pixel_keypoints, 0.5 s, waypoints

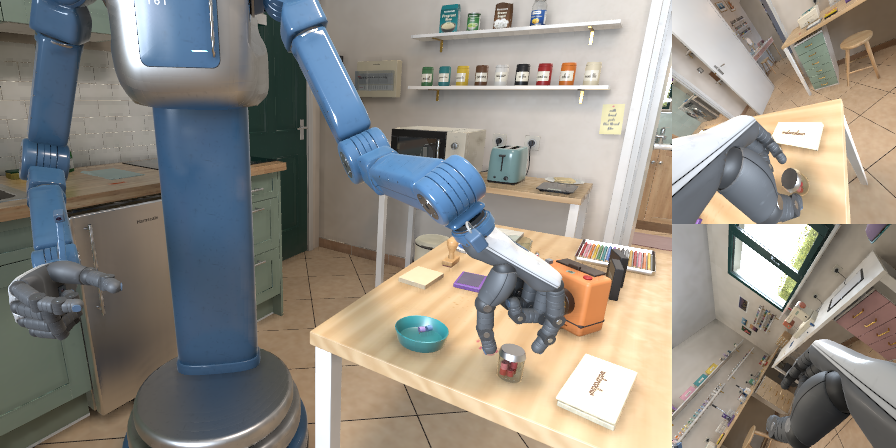R -397 116 693, 94 7 -34, -34 26 -90, 31, tips 21 30 177, 21 102 178, 9 62 105, -14 57 94, -30 56 85. L 289 191 689, -2 96 28, -100 -1 -5, 36, tips 21 -27 177, 21 -107 178, 9 -62 105, -14 -58 92, -30 -55 82. Camera 1239, 1 -96 -28

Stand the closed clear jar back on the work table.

R205591500269596497244613503t500500500i500499500m500500500l500500500 L669491515653601504687600488t500500500i500500500m500500500r500501502l500500502
